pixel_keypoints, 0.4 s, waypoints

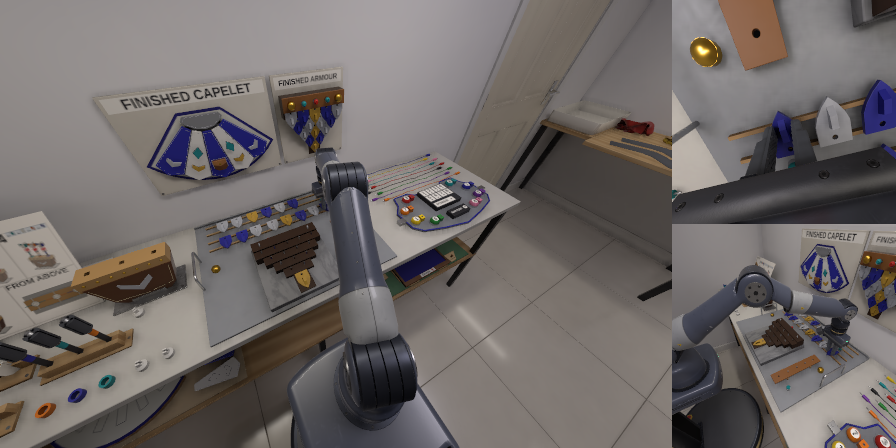R -38 -81 965, 0 70 72, -88 33 -33, 21. Base. Camera 675, 0 -70 -72

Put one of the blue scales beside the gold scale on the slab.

R490436501493469499487473503 B500500500
